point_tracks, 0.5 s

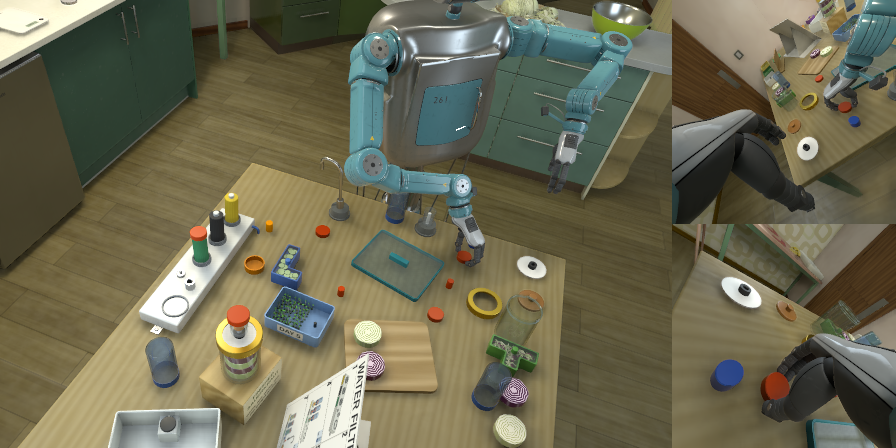R 384 94 1587, -9 72 69, 50 63 -59, 41, tips 15 15 125, 21 72 126, 5 70 125. L 620 -132 1539, -9 72 69, 24 -66 71, 88, tips 15 5 124, 21 -99 126, 4 -98 125. Base. Camera 1146, 9 -72 -69
0: (475.9, 225.6, 1.505)
1: (458.3, 247.8, 1.605)
2: (471.6, 261.6, 1.569)
3: (0.015, 0.015, 0.125)
4: (0.021, 0.072, 0.126)
5: (0.005, 0.070, 0.125)
10: (567.4, 142.5, 1.456)
11: (550.2, 165.9, 1.578)
12: (551.9, 188.3, 1.501)
13: (0.015, 0.005, 0.124)
14: (0.021, -0.099, 0.126)
15: (0.004, -0.098, 0.125)
base: (0.000, 0.000, 0.000)

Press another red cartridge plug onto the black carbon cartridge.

0: (478.2, 215.1, 1.474)
1: (462.1, 240.5, 1.570)
2: (471.6, 250.1, 1.545)
3: (0.016, 0.032, 0.122)
4: (0.021, 0.060, 0.123)
5: (0.005, 0.065, 0.124)
10: (567.4, 142.6, 1.456)
11: (550.2, 166.1, 1.578)
12: (551.9, 188.4, 1.501)
13: (0.015, 0.004, 0.124)
